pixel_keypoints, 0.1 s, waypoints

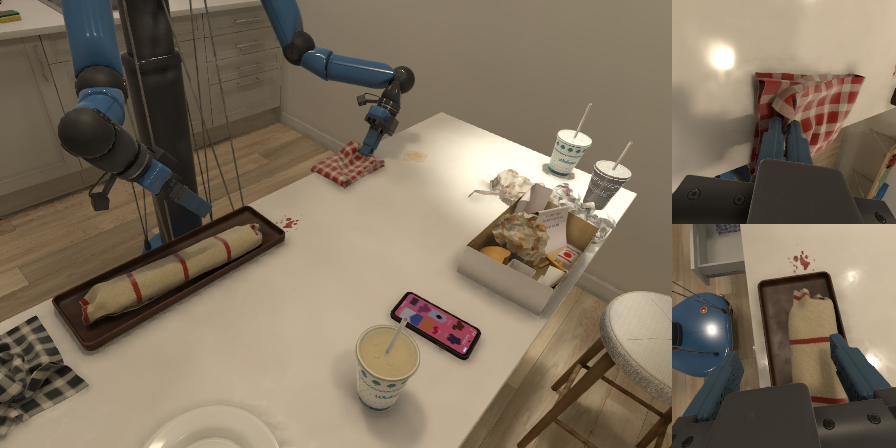R -286 -49 842, 41 40 82, 73 40 -56, 94. L 88 -207 1246, -44 90 8, -53 -18 -83, 7. Base. Camera 1560, 9 -77 -63

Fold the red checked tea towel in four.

R305414500 L548334502527389498533394506
